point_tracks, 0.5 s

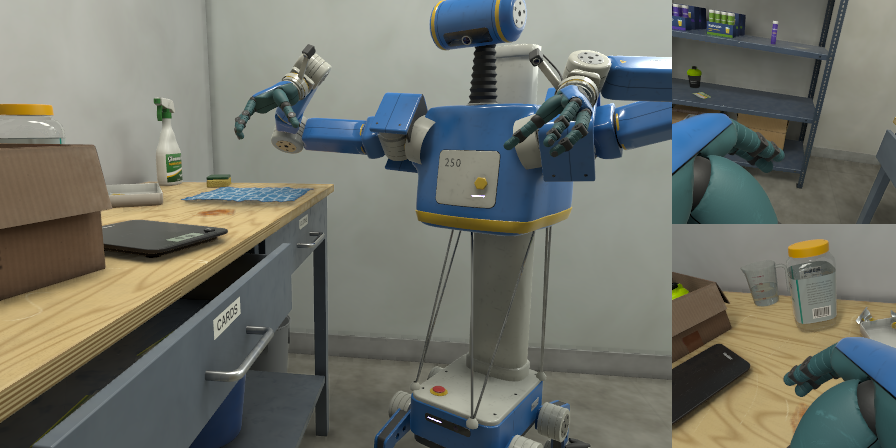R -143 -204 1102, 9 79 -60, -99 12 1, 96, tips 15 -12 123, 21 106 124, 4 106 125. L 296 -122 798, -75 66 -5, -19 -14 97, 96, tips 15 12 123, 21 -106 124, 4 -106 125. Base. Camera 327, -1 -98 -18
0: (265.8, 89.1, 1.174)
1: (294.1, 122.0, 1.101)
2: (239.2, 129.0, 1.102)
3: (0.015, -0.012, 0.123)
4: (0.021, 0.106, 0.124)
5: (0.004, 0.106, 0.125)
10: (586.8, 91.0, 0.804)
11: (510.1, 142.7, 0.854)
12: (552.5, 142.1, 0.742)
13: (0.015, 0.012, 0.123)
14: (0.021, -0.106, 0.124)
15: (0.004, -0.106, 0.125)
base: (0.000, 0.000, 0.000)

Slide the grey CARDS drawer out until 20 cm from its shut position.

0: (266.5, 88.8, 1.170)
1: (294.9, 122.1, 1.097)
2: (239.9, 129.1, 1.098)
10: (589.5, 92.3, 0.800)
11: (512.1, 144.0, 0.851)
12: (555.0, 144.0, 0.738)
base: (0.055, 0.091, -0.163)
